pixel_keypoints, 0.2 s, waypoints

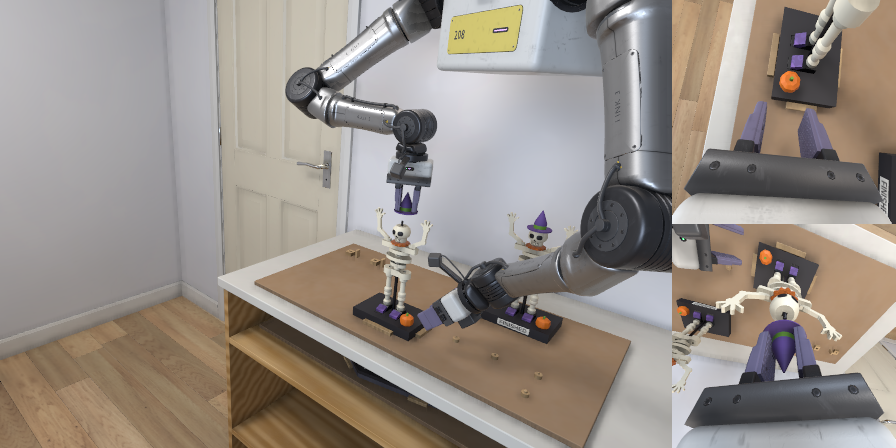R 159 -44 1006, -5 95 32, -97 -12 21, 26. L 208 197 957, -56 49 66, 66 -21 72, 41. Base. Camera 1366, 5 -95 -32

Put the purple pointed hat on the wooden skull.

R572393489570474492562473486 L638603500 B500500500
